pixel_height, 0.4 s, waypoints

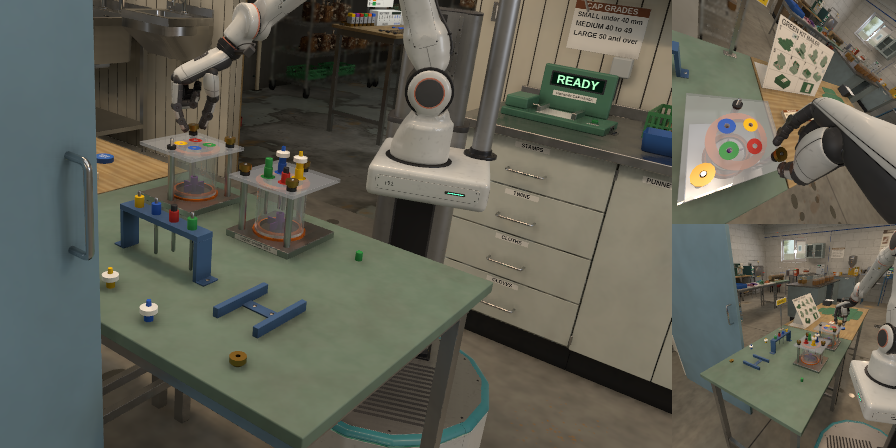R -315 436 1674, 0 100 1, -97 0 -23, 10, tips 7 44 176, 37 88 179, 9 63 99, -14 59 88, -31 57 80. Base. Camera 611, 4 37 93, 99 -11 0

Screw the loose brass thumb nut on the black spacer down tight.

R193122175500500500490t503513499i498486498m500500500r500500500l501500500 B500500500
